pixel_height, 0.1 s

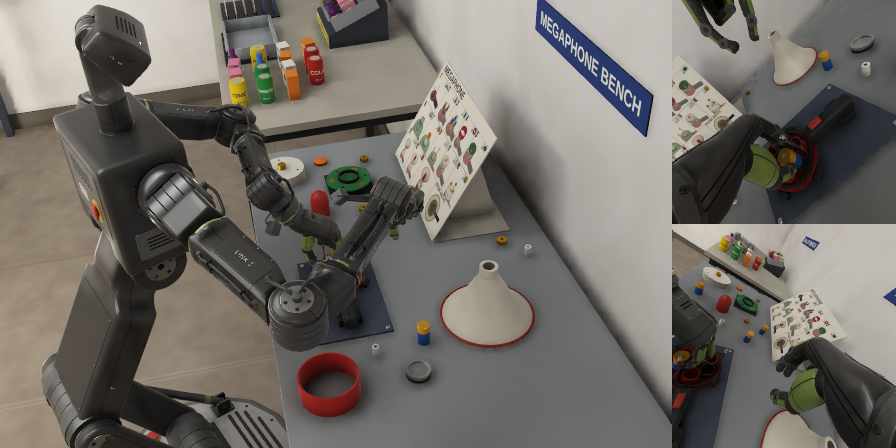R 44 960 1285, 3 98 20, 20 -20 96, 26, tips 16 26 125, 24 66 125, 6 67 126, -10 41 66, -21 39 60. L -115 1092 1339, 2 100 -2, -100 2 0, 18, tips 16 -29 124, 23 -62 125, 7 -63 125, -10 -43 56, -22 -42 51. Base. Camera 1163, -5 59 80, 100 8 0

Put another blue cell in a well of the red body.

R396225203500500500501t500499500m500500500r500500500l500500500 L325265066500500500485t501484495i499507498m499508496r500500500l501501501
